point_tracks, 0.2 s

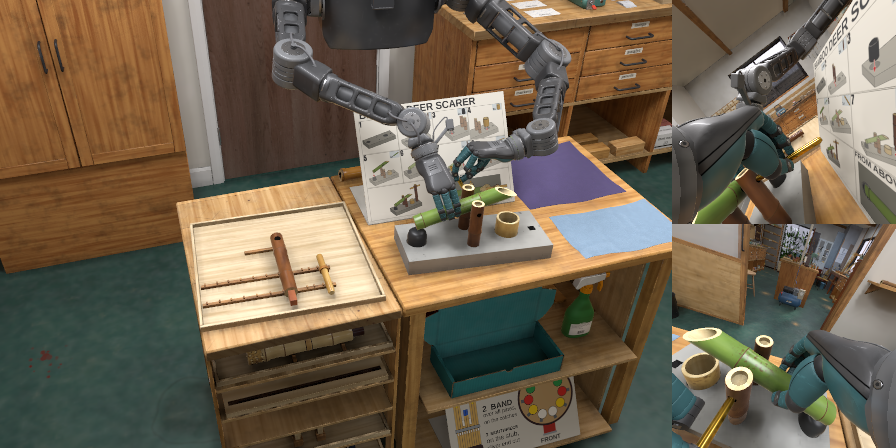R 277 -37 1630, 32 77 55, 15 54 -83, 29, tips 15 25 124, 21 69 125, 4 69 125, -13 70 121. L 313 -120 1717, -57 73 38, 80 38 46, 5, tips 15 -37 124, 24 -56 126, 6 -57 126, -10 -43 56. Base. Camera 1786, -2 -81 -58
0: (438.7, 166.6, 1.563)
1: (447.5, 202.1, 1.650)
2: (453.5, 212.7, 1.609)
3: (0.015, 0.025, 0.124)
4: (0.021, 0.069, 0.125)
5: (0.004, 0.069, 0.125)
6: (-0.013, 0.070, 0.121)
10: (489.9, 138.4, 1.672)
11: (462.5, 177.6, 1.722)
12: (455.4, 173.5, 1.711)
13: (0.015, -0.037, 0.124)
14: (0.024, -0.056, 0.126)
15: (0.006, -0.057, 0.126)
16: (-0.010, -0.043, 0.056)
base: (0.000, 0.000, 0.000)

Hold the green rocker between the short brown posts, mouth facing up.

0: (438.5, 166.5, 1.564)
1: (448.5, 203.7, 1.644)
2: (452.7, 211.0, 1.616)
3: (0.019, 0.060, 0.110)
4: (0.021, 0.050, 0.119)
5: (0.004, 0.058, 0.122)
6: (-0.013, 0.064, 0.120)
10: (490.8, 139.5, 1.667)
11: (462.7, 178.4, 1.717)
12: (456.9, 175.1, 1.707)
13: (0.018, -0.052, 0.119)
14: (0.023, -0.049, 0.123)
15: (0.005, -0.050, 0.123)
